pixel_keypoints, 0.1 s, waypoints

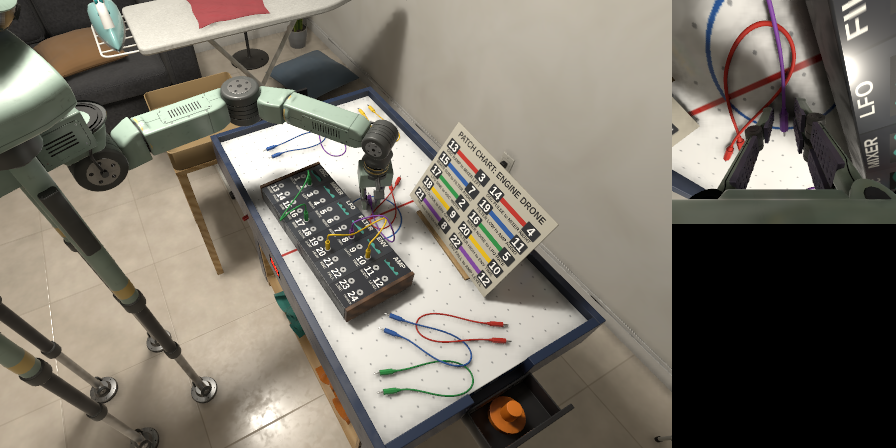R 98 -69 1180, -1 51 86, -100 6 -5, 26. Base. Camera 1660, 0 -63 -78

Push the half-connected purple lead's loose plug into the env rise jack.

R538423499 B500500500
